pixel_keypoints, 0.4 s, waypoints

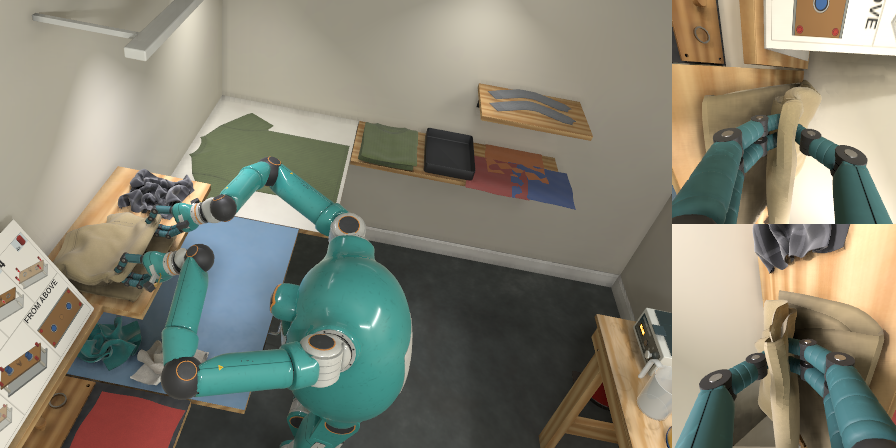R -524 2 1660, -93 19 32, 35 75 56, 3, tips 0 -15 144, 12 6 145, -12 6 145. L -551 127 1501, -93 18 33, -35 -76 -55, 3, tips 0 14 144, 12 -6 145, -12 -7 145. Base. Camera 2351, 13 -75 -64

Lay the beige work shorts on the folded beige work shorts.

R352488501316497502318503499t500518491i500487494m500485493 L325561500286568501290574498t500482491i500515493m500514493
